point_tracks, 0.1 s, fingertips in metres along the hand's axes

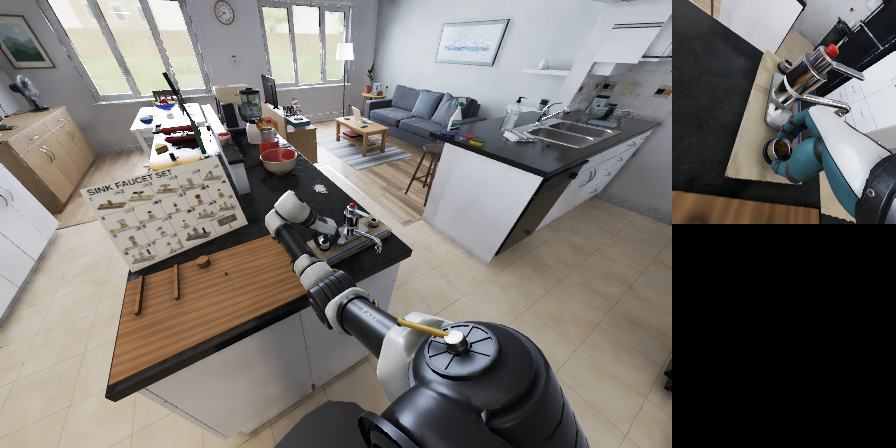R -39 67 822, 0 78 63, 95 -20 25, 29, tips 13 21 124, 23 66 125, 5 66 125, -10 43 55, -22 42 51. Base. Head -42 38. Camera 624, 0 -78 -63
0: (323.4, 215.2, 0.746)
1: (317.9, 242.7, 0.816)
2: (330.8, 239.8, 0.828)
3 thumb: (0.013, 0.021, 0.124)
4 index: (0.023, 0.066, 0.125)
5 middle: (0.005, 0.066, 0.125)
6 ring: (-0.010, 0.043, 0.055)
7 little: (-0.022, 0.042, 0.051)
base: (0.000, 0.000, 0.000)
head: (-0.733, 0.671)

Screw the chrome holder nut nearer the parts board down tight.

0: (323.1, 215.1, 0.746)
1: (319.4, 241.3, 0.821)
2: (328.9, 241.4, 0.821)
3 thumb: (0.018, 0.052, 0.114)
4 index: (0.022, 0.049, 0.120)
5 middle: (0.005, 0.051, 0.119)
6 ring: (-0.010, 0.044, 0.055)
7 little: (-0.021, 0.042, 0.051)
